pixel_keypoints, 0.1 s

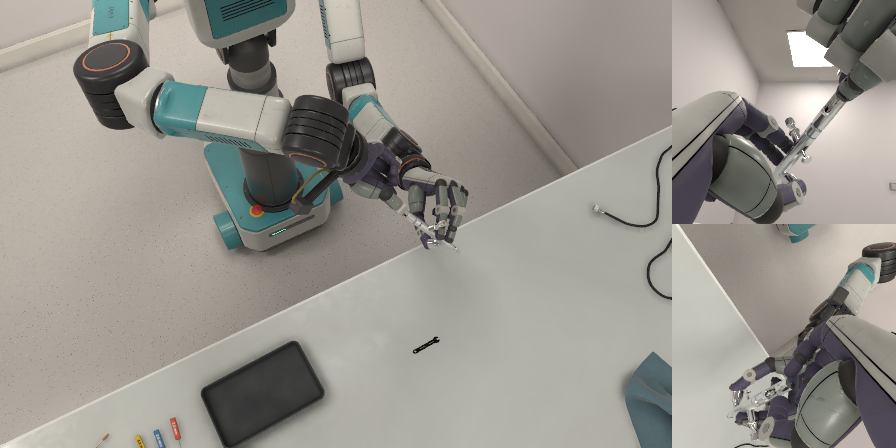R 95 -27 908, 77 54 33, -19 -31 93, 7, tips 17 29 104, 18 66 105, 7 36 87, -9 31 78, -19 32 70. L 154 19 943, 0 94 -35, -56 29 78, 21, tips 15 -29 122, 24 -65 122, 6 -66 123, -8 -29 64, -17 -31 56. Camera 1928, -1 -46 -89

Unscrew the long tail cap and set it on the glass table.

R501402499563478503563466495t500500500i501500500m500500500r500500500l501500500 L594412500593521494605513506t503477491i498509498m499513495r500500499l501500501
